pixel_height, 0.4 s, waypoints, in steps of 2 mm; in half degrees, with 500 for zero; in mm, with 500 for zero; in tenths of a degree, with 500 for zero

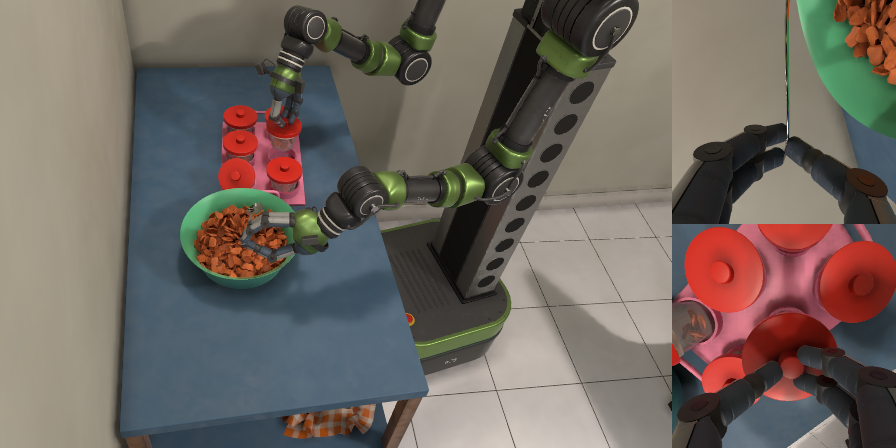R -27 915 1133, 0 100 0, 49 0 87, 9, tips 0 -10 143, 12 19 146, -12 15 146. L -71 880 726, -98 18 -9, 20 90 -39, 0, tips 0 9 144, 12 -5 146, -12 -5 146. Base. Camera 1839, 8 75 66, 99 -11 0

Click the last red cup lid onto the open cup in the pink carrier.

R282129448500500500491t500516492i500483494m500485494 L248238479500500500500t500476486i500521488m500524485
